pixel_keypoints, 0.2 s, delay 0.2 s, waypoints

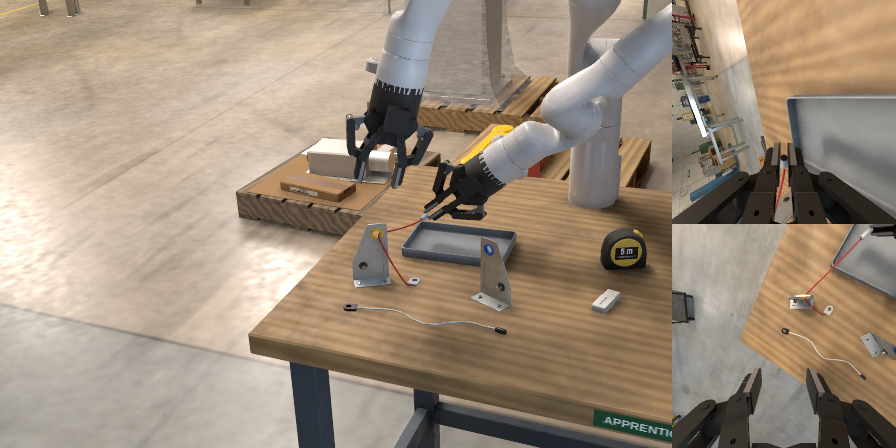R 68 -82 1359, -19 89 40, 98 14 15, 50. L 189 -30 1614, -65 49 58, 58 81 -5, 7. Camera 758, -7 -90 -43

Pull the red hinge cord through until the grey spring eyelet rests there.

R558311500520416501563425500 L651412505614478507608466509
